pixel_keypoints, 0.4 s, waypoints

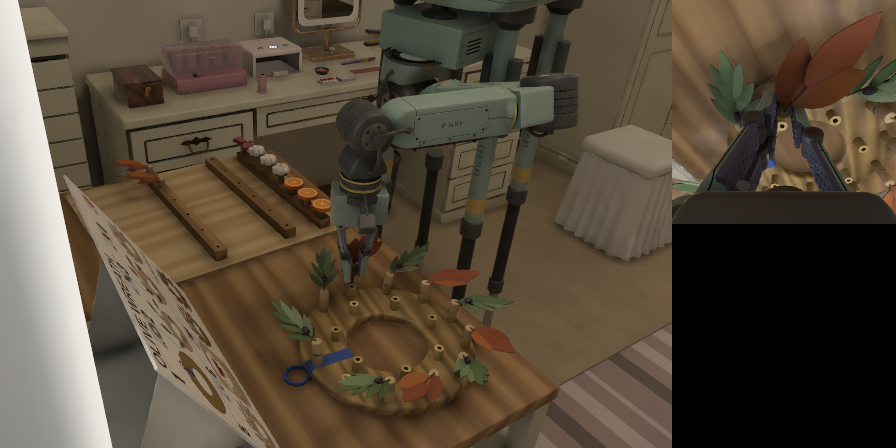R 30 70 1013, -5 85 52, 99 -2 12, 14. Base. Camera 672, 5 -85 -52

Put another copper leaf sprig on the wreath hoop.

R521481509510573509522573507 B500500500
